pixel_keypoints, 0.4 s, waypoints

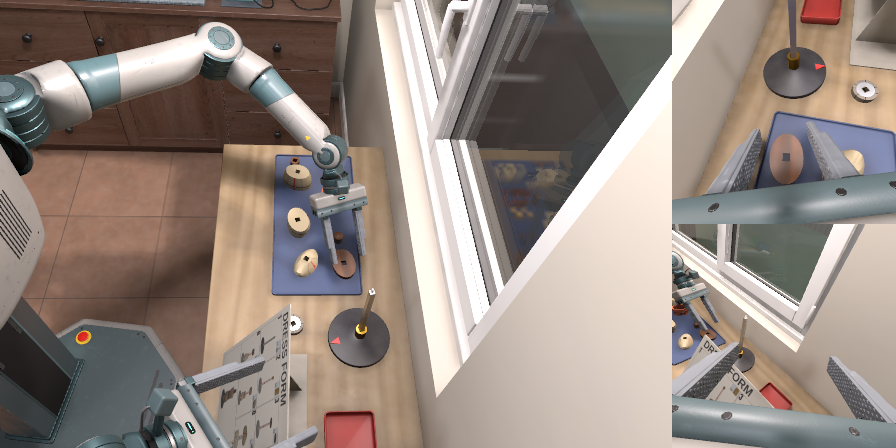R -82 259 777, 72 -12 68, 61 57 -55, 128. L 30 75 1301, 17 93 33, -92 26 -28, 65. Base. Camera 1189, 8 -57 -81

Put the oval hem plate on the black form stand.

R373805500 L506461512494534512526526507 B500500500
